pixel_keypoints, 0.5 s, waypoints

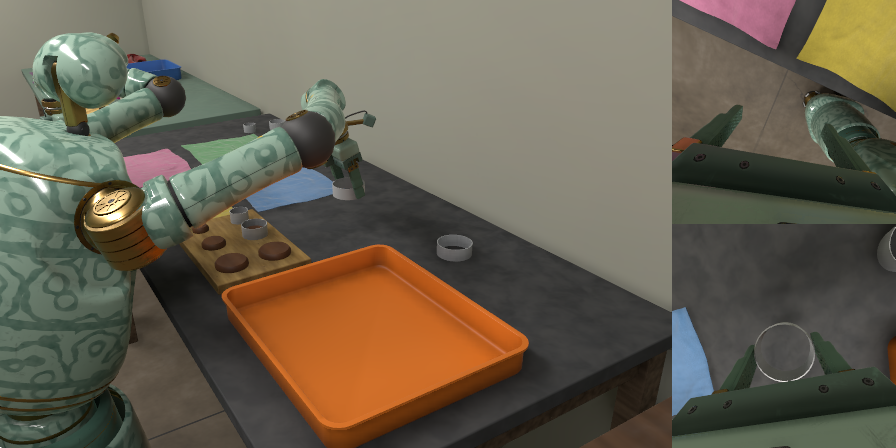R 31 -84 1396, 27 81 53, 50 35 -79, 72. L -664 -163 1561, 4 91 41, 64 30 -71, 110. Base. Camera 606, -4 -91 -41

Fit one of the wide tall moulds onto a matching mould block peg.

R417398416439465413437489405 L225331500
